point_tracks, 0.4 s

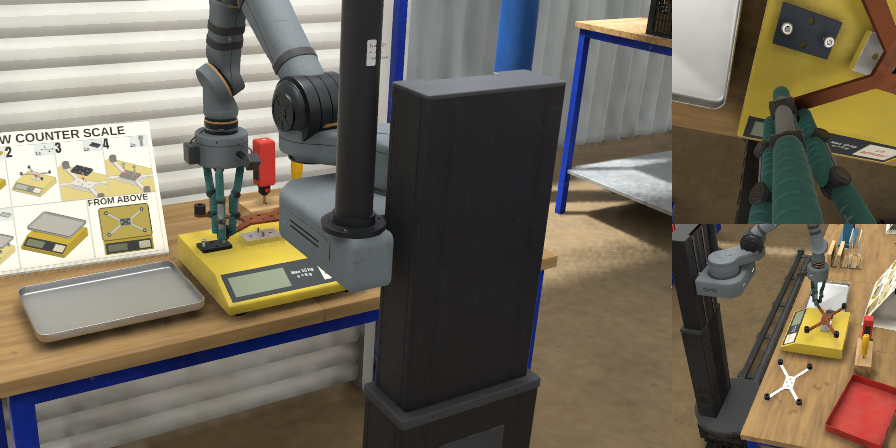R -222 9 1645, -3 93 37, 2 -36 93, 22. Base. Camera 768, 3 -93 -37
0: (221.2, 169.6, 1.601)
1: (220.8, 231.8, 1.626)
2: (223.9, 223.9, 1.665)
base: (0.000, 0.000, 0.000)

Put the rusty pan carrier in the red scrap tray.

0: (221.1, 167.8, 1.600)
1: (221.8, 227.9, 1.635)
2: (223.3, 224.1, 1.653)
